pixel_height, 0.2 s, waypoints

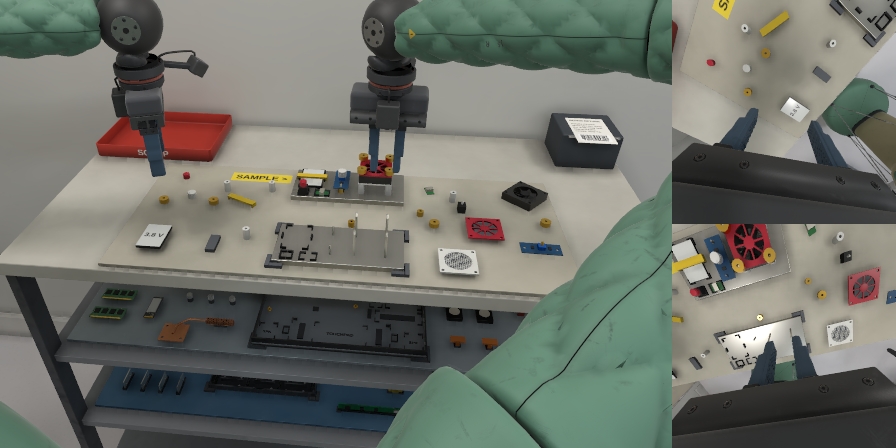R 80 422 767, 0 100 0, 99 0 -13, 24. L -281 422 784, 0 100 1, 26 1 -96, 70. Camera 569, 0 58 82, 100 -1 0

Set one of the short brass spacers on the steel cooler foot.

R354196069500502500500 L147211066499539500500
